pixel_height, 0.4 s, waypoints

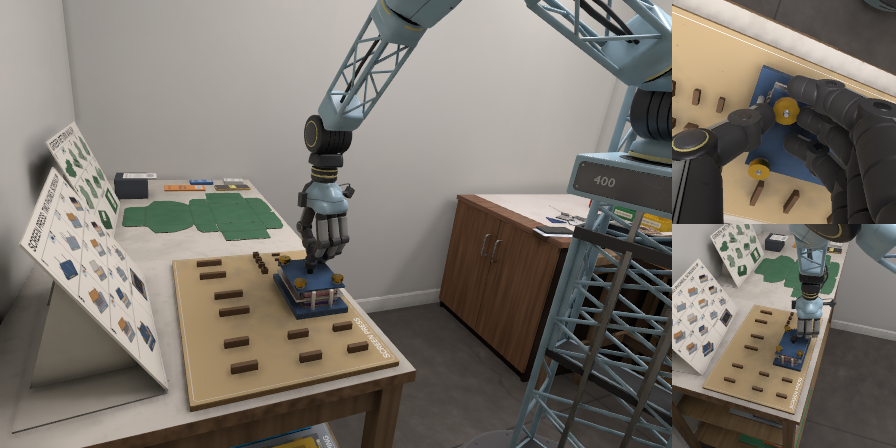R -10 381 900, -1 100 0, 67 1 -74, 18, tips 0 -20 176, 30 11 175, 0 22 178, -30 11 175. Camera 472, 3 32 95, 100 -9 0

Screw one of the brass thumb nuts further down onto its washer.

R318250092500500499499t500499500i500500500m500501500r500501500
